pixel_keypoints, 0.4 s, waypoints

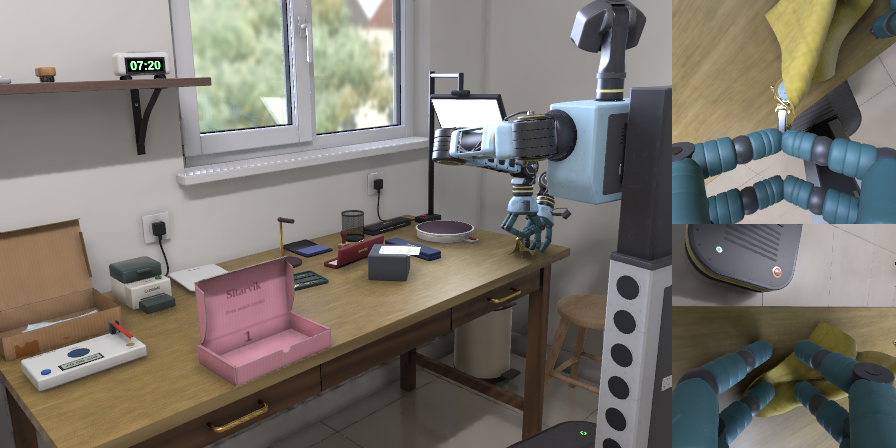R 637 71 1927, -29 92 -26, -62 -39 -68, 16, tips 19 -16 131, 19 16 131, -19 16 131, -19 -16 131. L 560 49 1811, 3 99 11, 100 -3 -3, 0, tips 19 5 109, 19 -7 110, -19 -5 108, -19 5 108. Base. Camera 584, -3 -97 -25

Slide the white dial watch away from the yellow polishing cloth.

R704482501699535499696531502t500500500i500500500m500500500r500476504 L676454502679515497672514499t500494495i500511491m500508494r500493495 B500500500
